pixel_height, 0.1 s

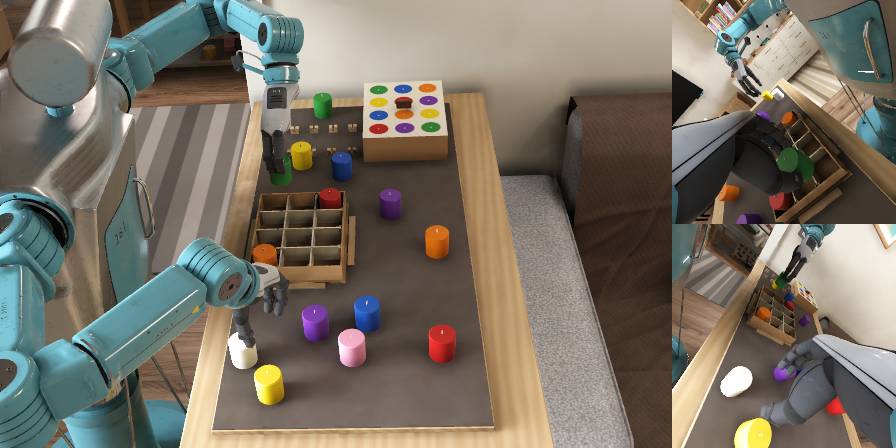R -168 883 886, 0 100 1, 43 -1 90, 56, tips 15 12 124, 24 82 125, 6 83 126. L -160 859 1277, 0 100 0, 3 0 100, 34, tips 15 -23 124, 24 -72 125, 6 -72 125. Base. Camera 997, -4 62 78, 100 6 0

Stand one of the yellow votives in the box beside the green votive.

R262349101499509501501t500500500i500500500m500500500 L269172115499500501485t501490498i499504499m500504499 B500500500
